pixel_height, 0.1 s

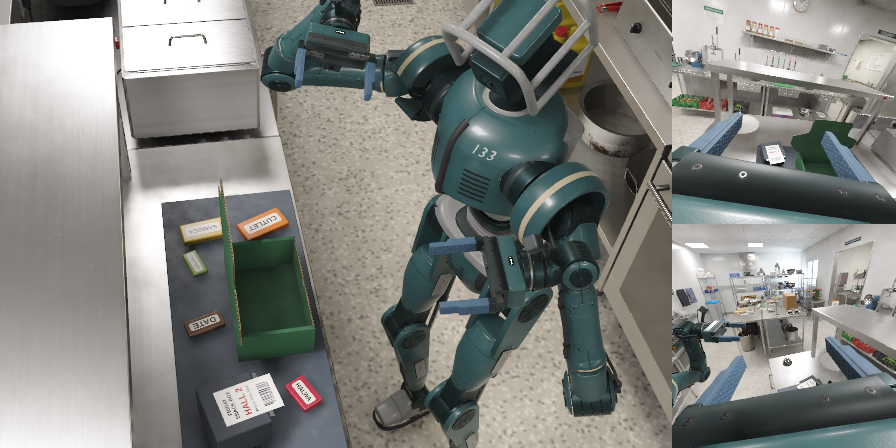R 48 942 1174, -5 13 -99, -98 -17 2, 110. L 223 1048 845, -99 13 -5, -5 3 100, 110. Base. Camera 1525, 4 74 67, 100 -5 0

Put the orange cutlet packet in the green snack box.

R317101532514510497500 L441276478 B500500500
